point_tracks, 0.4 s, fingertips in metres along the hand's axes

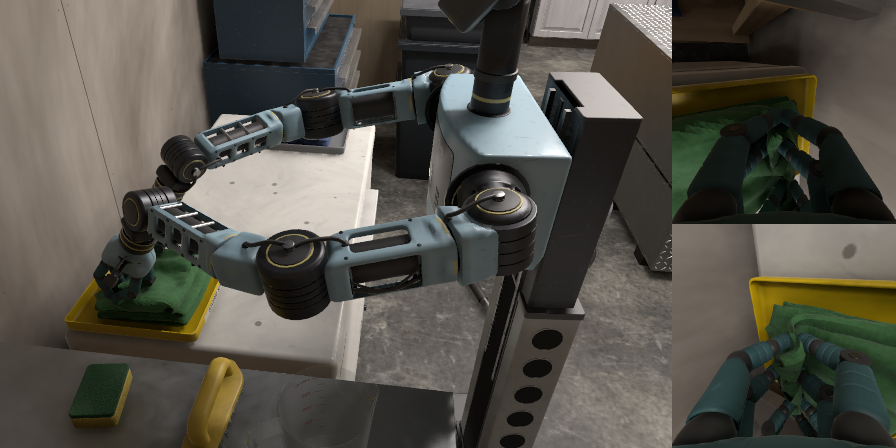R -395 46 1091, -52 76 40, 85 49 19, 2, tips 19 1 129, 19 20 130, -19 11 132, -19 -7 132. L -406 116 1000, -49 64 59, -85 -49 -18, 0, tips 18 2 131, 19 -7 132, -19 -19 129, -19 -3 130. Base. Camera 764, 1 -81 -59
0: (162.2, 199.8, 1.044)
1: (133.8, 243.2, 1.089)
2: (144.0, 248.6, 1.093)
3 thumb: (0.019, 0.001, 0.129)
4 index: (0.019, 0.020, 0.130)
5 middle: (-0.019, 0.011, 0.132)
6 ring: (-0.019, -0.007, 0.132)
10: (132.9, 246.1, 0.929)
11: (110.2, 283.5, 0.998)
12: (120.3, 288.5, 1.002)
13 thumb: (0.018, 0.002, 0.131)
14 index: (0.019, -0.007, 0.132)
15 middle: (-0.019, -0.019, 0.129)
16 ring: (-0.019, -0.003, 0.130)
base: (0.000, 0.000, 0.000)

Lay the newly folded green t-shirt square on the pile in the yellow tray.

0: (165.9, 198.9, 1.041)
1: (139.8, 243.9, 1.088)
2: (149.0, 248.4, 1.091)
3 thumb: (0.019, 0.024, 0.112)
4 index: (0.019, -0.017, 0.108)
5 middle: (-0.019, -0.033, 0.098)
6 ring: (-0.019, 0.035, 0.097)
10: (136.6, 245.4, 0.926)
11: (116.0, 283.9, 0.996)
12: (126.2, 288.7, 1.000)
13 thumb: (0.018, -0.026, 0.111)
14 index: (0.019, 0.034, 0.098)
15 middle: (-0.019, 0.018, 0.107)
16 ring: (-0.019, -0.037, 0.098)
